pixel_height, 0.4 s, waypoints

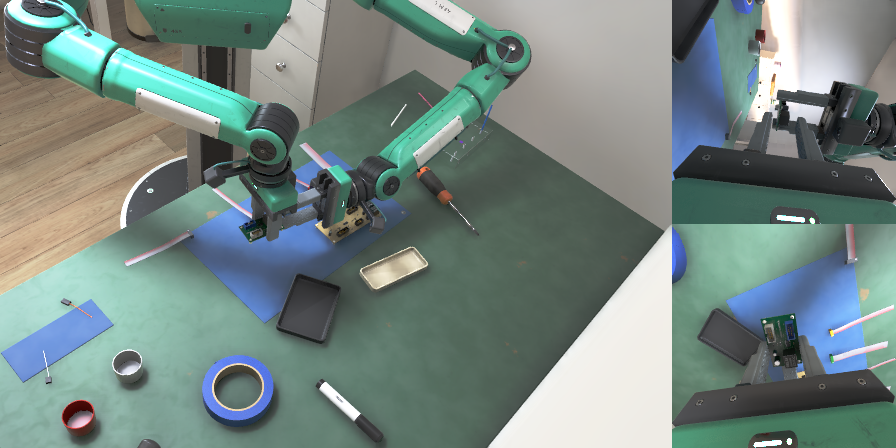R -8 820 715, 1 100 0, -57 1 82, 39. L 29 818 740, -82 0 -57, 0 -100 1, 32. Camera 947, 11 74 66, 99 -14 0

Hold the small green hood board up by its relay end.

R264223127500500500490 L272220129500499501500
